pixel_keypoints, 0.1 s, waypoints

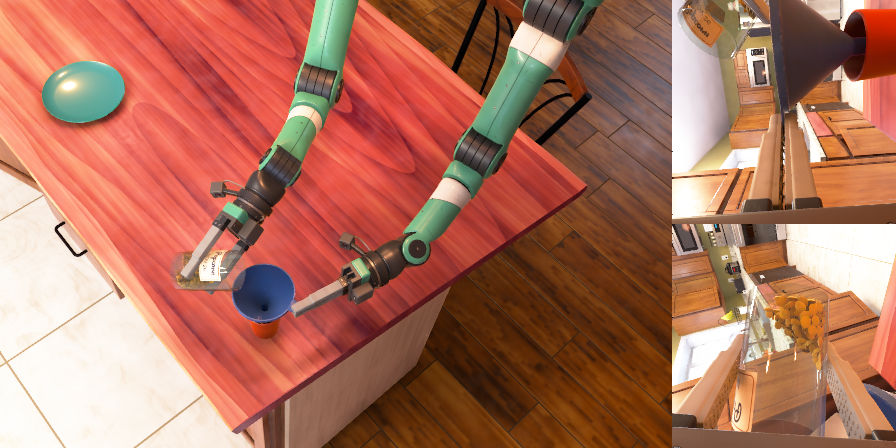R -235 96 1263, -56 81 -18, 34 41 85, 68. L -66 152 1301, -85 42 -31, -6 51 86, 1. Base. Camera 1355, 6 -51 -86

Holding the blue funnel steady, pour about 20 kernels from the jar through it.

R409500502358569502377592498 L518581500462628498462622501 B500500500
